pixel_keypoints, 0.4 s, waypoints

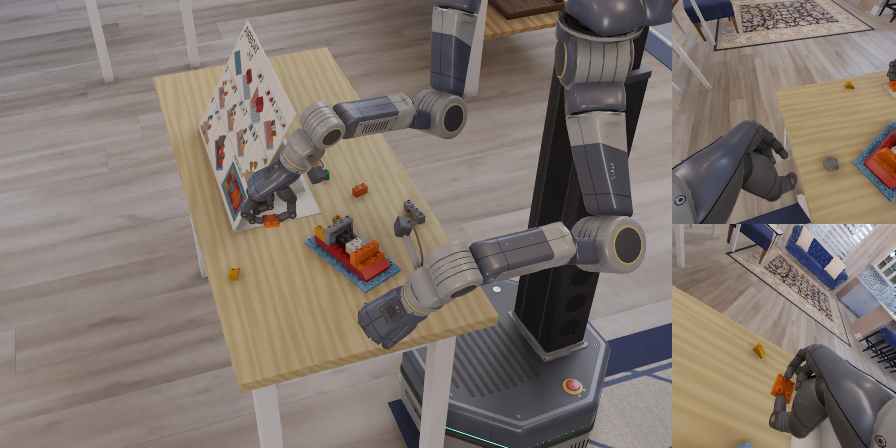R -130 -3 1578, 2 76 65, -99 13 -12, 16, tips 17 25 107, 17 67 108, 6 44 65, -10 42 58, -22 41 53. L 80 159 1337, 9 25 96, 88 -47 4, 12, tips 15 -28 124, 15 -66 125, 6 -43 74, -10 -40 66, -21 -39 60. Base. Camera 1111, -2 -75 -66

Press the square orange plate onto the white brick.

R484431490490500492481505490t500502498i500496498m500500499r500500500l500500500 L544623500555631500537646500t500500500i500500500m500500500r500500500l500500499 B500500500
